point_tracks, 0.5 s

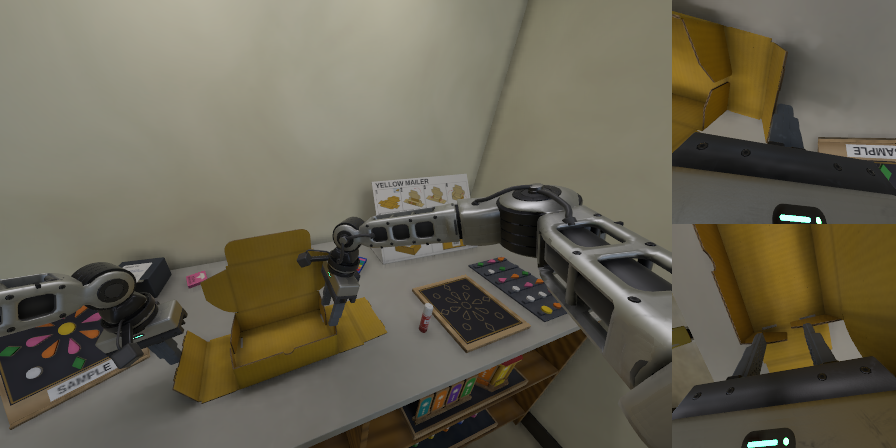R -15 207 539, -22 90 38, -31 -43 84, 53. L -328 267 453, 13 83 54, -92 30 -24, 0. Base. Camera 1287, 0 -89 -46
0: (340.2, 268.1, 0.494)
1: (333.5, 321.3, 0.508)
2: (324.6, 298.2, 0.570)
10: (137.2, 319.1, 0.389)
11: (167.4, 357.1, 0.451)
12: (178.3, 352.8, 0.456)
base: (0.000, 0.000, 0.000)

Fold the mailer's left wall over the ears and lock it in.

0: (340.6, 273.6, 0.500)
1: (334.3, 325.7, 0.516)
2: (325.4, 302.4, 0.577)
10: (163.7, 328.0, 0.416)
11: (190.0, 362.7, 0.478)
12: (200.0, 358.4, 0.483)
